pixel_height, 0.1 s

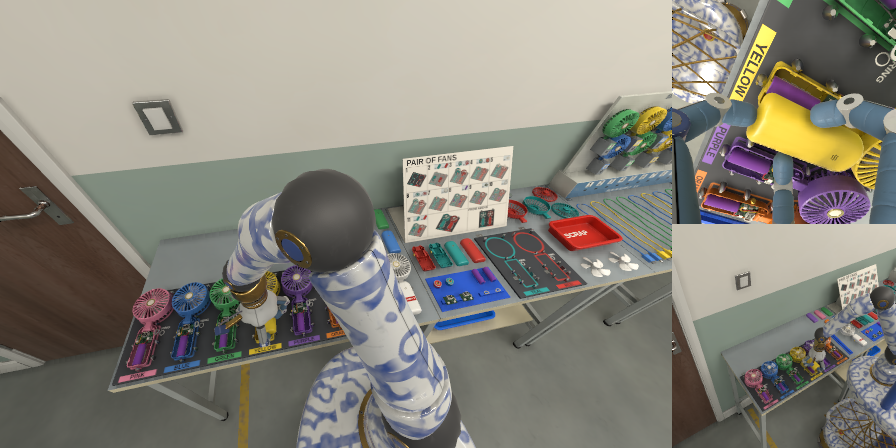R -184 679 286, -1 100 1, -21 -1 98, 48, tips 0 -32 135, 28 15 133, -28 15 133. Base. Camera 730, 0 72 70, 100 0 0

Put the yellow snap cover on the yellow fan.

R262326039500500500485t500499500i494500498m506499497 B500500500
